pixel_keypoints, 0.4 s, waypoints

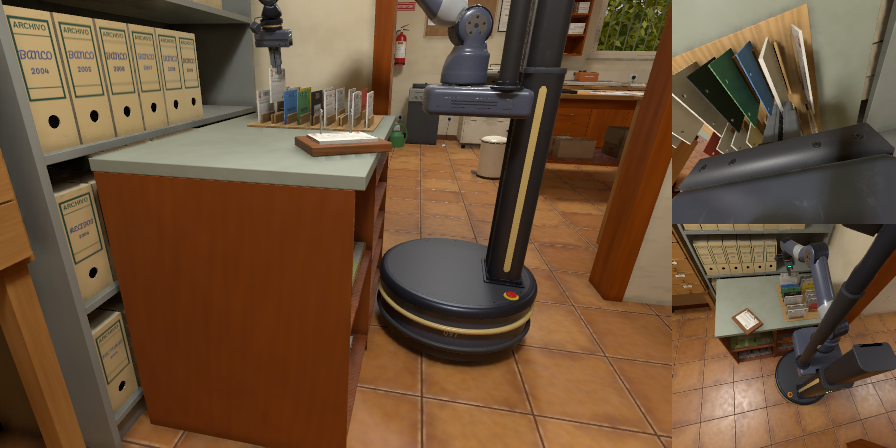R -196 -511 1283, 3 83 55, -98 -8 18, 3. Base. Camera 968, 1 -93 -38

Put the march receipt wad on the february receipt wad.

R434171458447234446443235446 B500500500
